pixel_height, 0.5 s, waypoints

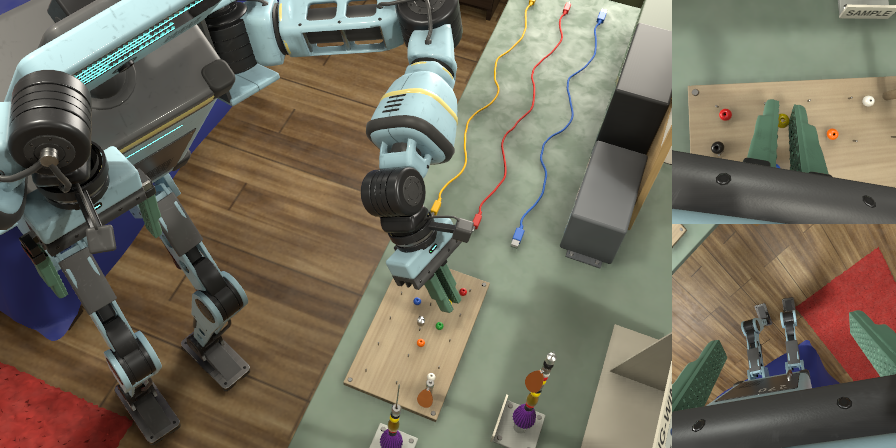R -256 734 498, 0 100 0, -75 0 -66, 110. L 168 1077 644, 44 82 -37, -64 -1 -77, 11. Base. Camera 1142, 0 81 59, 100 1 0

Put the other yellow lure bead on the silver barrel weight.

R105254407 L407333195500500500496 B500500500
